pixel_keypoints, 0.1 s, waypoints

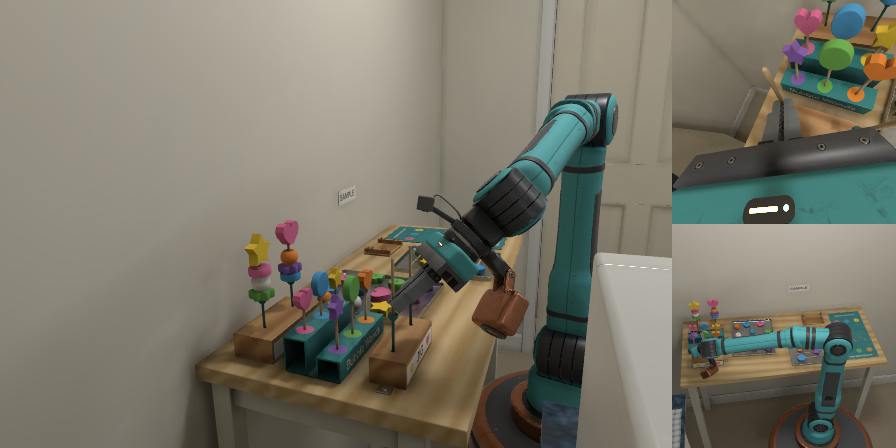R 97 120 717, -73 68 8, -9 -22 97, 3. Camera 413, -4 -97 -23

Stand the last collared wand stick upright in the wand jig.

R619537501564624484557606518
